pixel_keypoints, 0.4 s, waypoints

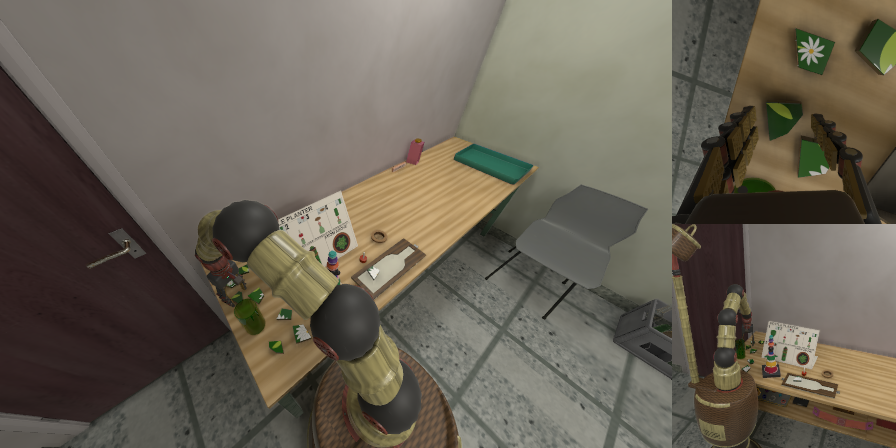R -408 286 916, 0 72 70, 45 -62 64, 65. Base. Camera 890, 1 -71 -70

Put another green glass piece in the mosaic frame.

R391581510394616514407594505 B500500500
